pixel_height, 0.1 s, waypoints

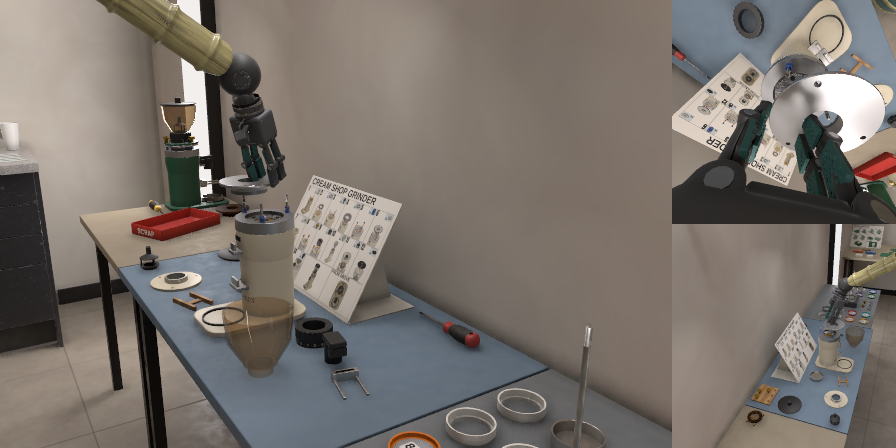R -157 253 1331, 17 94 30, -87 0 50, 43. Base. Camera 594, 0 27 96, 100 1 0

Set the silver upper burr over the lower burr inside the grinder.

R276175337500500500490 B500500500
